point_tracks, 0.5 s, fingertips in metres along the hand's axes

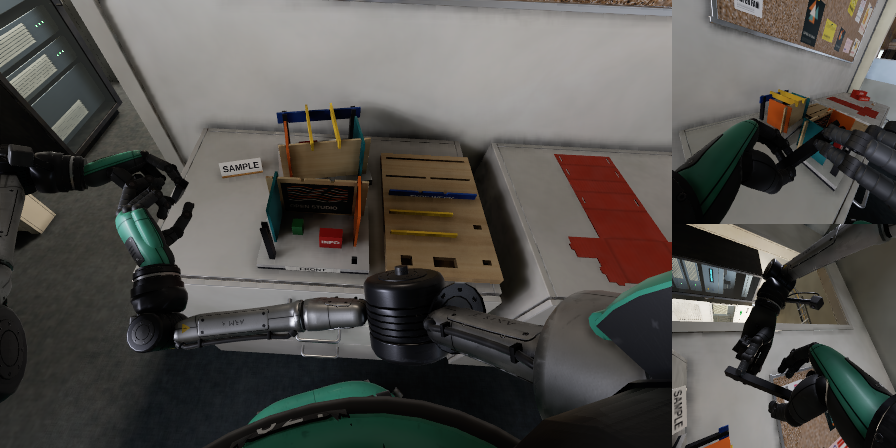R -281 -45 508, 21 -69 69, -70 -60 -39, 42, tips 15 18 125, 24 75 125, 6 76 125, -10 40 66, -22 39 60. L -316 -59 575, 71 58 40, -45 81 -36, 13, tips 16 -33 124, 24 -62 125, 7 -61 126, -10 -43 55, -22 -42 50. Base. Head -14 50. Camera 1318, 2 -57 -82
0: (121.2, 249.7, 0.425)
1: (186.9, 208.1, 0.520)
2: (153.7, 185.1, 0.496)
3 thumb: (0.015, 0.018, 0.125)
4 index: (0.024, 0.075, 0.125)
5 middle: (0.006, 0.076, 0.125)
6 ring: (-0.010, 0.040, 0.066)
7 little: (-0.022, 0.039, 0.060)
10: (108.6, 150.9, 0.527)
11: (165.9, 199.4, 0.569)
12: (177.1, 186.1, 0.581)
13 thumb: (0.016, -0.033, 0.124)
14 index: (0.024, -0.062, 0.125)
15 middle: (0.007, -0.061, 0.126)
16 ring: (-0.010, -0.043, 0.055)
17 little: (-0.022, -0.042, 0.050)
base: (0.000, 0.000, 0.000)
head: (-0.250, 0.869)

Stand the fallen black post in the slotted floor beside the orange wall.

0: (131.6, 239.3, 0.440)
1: (193.6, 200.6, 0.535)
2: (161.7, 178.0, 0.511)
10: (108.5, 150.9, 0.527)
11: (168.1, 196.8, 0.571)
12: (175.0, 188.6, 0.579)
13 thumb: (0.017, -0.050, 0.119)
14 index: (0.023, -0.055, 0.123)
15 middle: (0.006, -0.053, 0.122)
16 ring: (-0.010, -0.043, 0.056)
17 little: (-0.021, -0.041, 0.051)
head: (-0.249, 0.869)
